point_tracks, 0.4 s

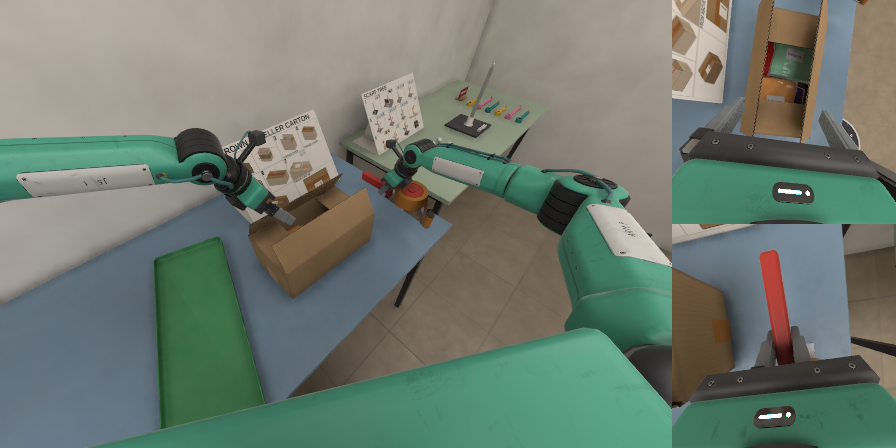R 174 -125 890, -32 37 87, 70 -53 48, 22. L -145 -43 590, 38 32 87, 66 56 -50, 110. Base. Head -11 49. Camera 697, 0 -66 -75
0: (401.6, 169.7, 0.786)
1: (379.7, 191.0, 0.880)
2: (386.7, 185.6, 0.900)
10: (238.5, 181.2, 0.486)
11: (289.9, 219.9, 0.558)
12: (260.5, 191.4, 0.622)
base: (0.000, 0.000, 0.000)
head: (-0.200, 0.849)

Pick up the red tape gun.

0: (405.9, 170.1, 0.784)
1: (383.2, 185.5, 0.887)
2: (387.1, 183.3, 0.896)
10: (237.4, 182.2, 0.485)
11: (289.0, 220.8, 0.557)
12: (259.6, 192.1, 0.621)
base: (0.000, 0.000, -0.001)
